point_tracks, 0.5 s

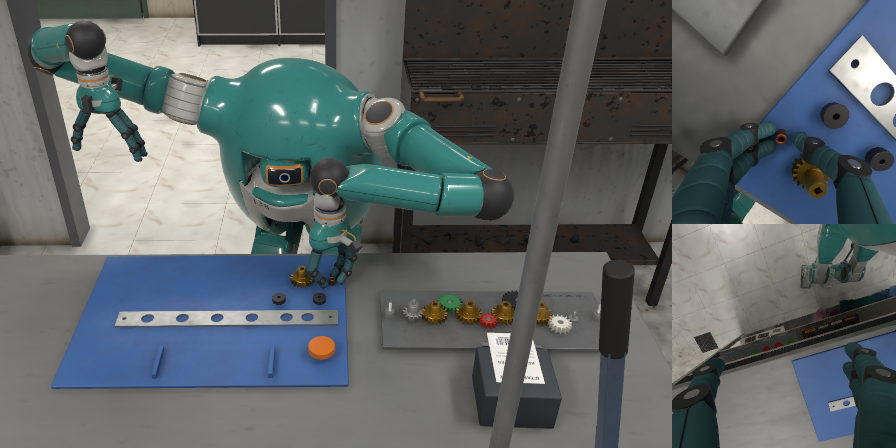R -481 -160 1463, 0 83 56, 97 14 -21, 126, tips 0 -75 146, 12 74 147, -12 74 147. L -11 109 1397, 0 83 56, -78 36 -52, 17, tips 0 18 146, 12 -17 147, -12 -17 147. Base. Camera 902, 0 -83 -56
0: (96.2, 94.3, 1.396)
1: (76.2, 143.3, 1.478)
2: (138.6, 151.4, 1.448)
3: (0.000, -0.075, 0.146)
4: (0.012, 0.074, 0.147)
5: (-0.012, 0.074, 0.147)
10: (329.0, 228.1, 1.330)
11: (322.2, 280.8, 1.388)
12: (336.6, 273.5, 1.407)
13: (0.000, 0.018, 0.146)
14: (0.012, -0.017, 0.147)
15: (-0.012, -0.017, 0.147)
base: (0.000, 0.000, 0.000)

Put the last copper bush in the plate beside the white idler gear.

10: (329.0, 228.1, 1.330)
11: (325.6, 279.1, 1.392)
12: (333.4, 275.1, 1.402)
13: (0.000, 0.007, 0.146)
14: (0.012, -0.006, 0.147)
15: (-0.012, -0.007, 0.147)
